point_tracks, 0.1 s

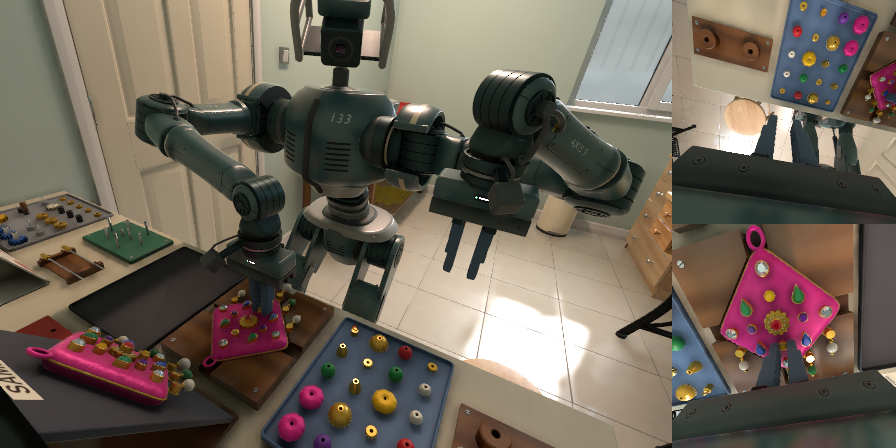R -133 146 584, -8 89 45, -88 -28 39, 11. L 170 56 440, -8 88 47, -89 -28 37, 20. Base. Camera 451, 7 -88 -46
0: (259.7, 247.2, 0.530)
1: (268.1, 307.6, 0.578)
2: (254.6, 301.2, 0.590)
10: (486.6, 180.6, 0.384)
11: (445.3, 259.3, 0.447)
12: (475.7, 268.9, 0.433)
base: (0.000, 0.000, 0.000)

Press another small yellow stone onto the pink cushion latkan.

0: (259.4, 250.7, 0.532)
1: (265.7, 309.1, 0.583)
2: (257.0, 304.9, 0.591)
10: (487.0, 181.8, 0.382)
11: (445.4, 260.4, 0.446)
12: (475.9, 270.1, 0.431)
